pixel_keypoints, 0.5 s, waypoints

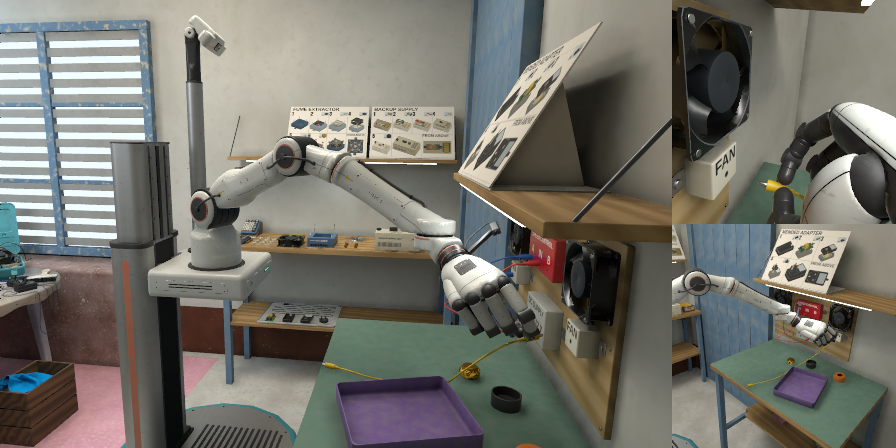R 335 209 803, 48 85 -22, -17 -15 -97, 0, tips 26 59 154, 31 85 156, 9 64 88, -14 62 79, -31 59 71. Base. Camera 1297, 1 -98 -18

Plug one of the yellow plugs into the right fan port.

R654588497691675496694677496t503511493i496490495m500501498r499501498l500501499 B500500500
